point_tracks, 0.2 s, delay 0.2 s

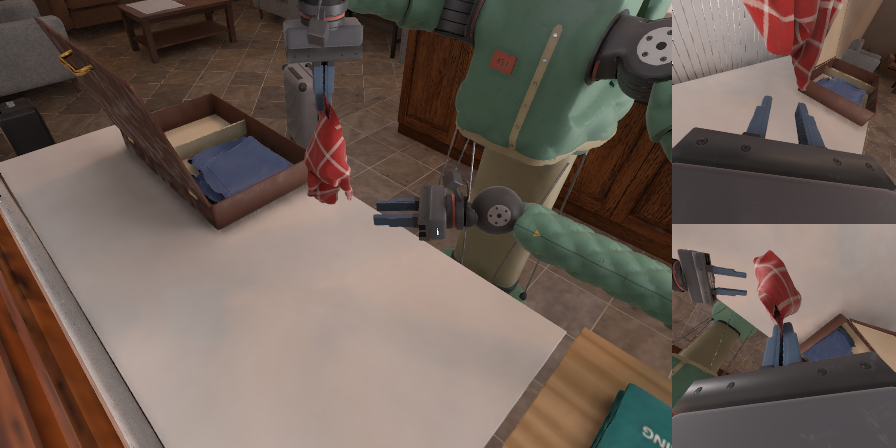R -21 -202 668, -1 74 67, -98 11 -14, 2. L 88 -22 785, -96 1 27, 20 -64 74, 33. Base. Camera 736, 1 -74 -67
0: (321.7, 21.9, 0.588)
1: (329.0, 99.8, 0.670)
2: (315.8, 100.7, 0.667)
10: (444.8, 210.7, 0.752)
11: (382.1, 203.4, 0.805)
12: (378.8, 220.4, 0.765)
base: (0.000, 0.000, 0.000)

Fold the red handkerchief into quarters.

0: (327.4, 21.2, 0.579)
1: (333.5, 100.9, 0.659)
2: (321.2, 100.6, 0.659)
10: (440.0, 201.4, 0.791)
11: (377.7, 196.3, 0.822)
12: (378.5, 212.3, 0.784)
